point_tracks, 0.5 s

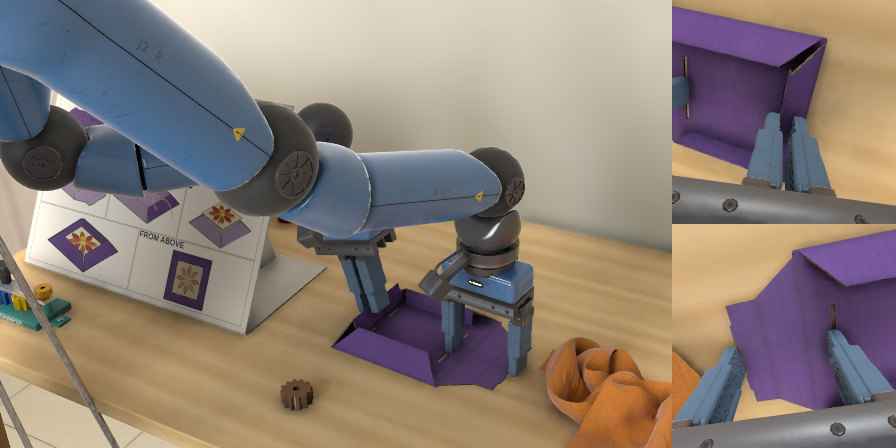R 177 150 1178, 6 87 48, -80 -25 55, 74. L 46 95 1258, 28 91 31, -75 1 66, 10. Base. Camera 710, -7 -88 -47
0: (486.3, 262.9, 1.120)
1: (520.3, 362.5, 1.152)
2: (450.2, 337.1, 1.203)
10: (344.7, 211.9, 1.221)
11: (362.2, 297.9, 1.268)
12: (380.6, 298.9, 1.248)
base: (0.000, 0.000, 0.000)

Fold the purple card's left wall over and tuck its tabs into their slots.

0: (484.4, 267.2, 1.123)
1: (519.4, 366.8, 1.154)
2: (449.0, 341.5, 1.206)
10: (365.2, 217.7, 1.206)
11: (368.1, 300.8, 1.264)
12: (385.7, 305.3, 1.248)
base: (0.000, 0.000, -0.001)
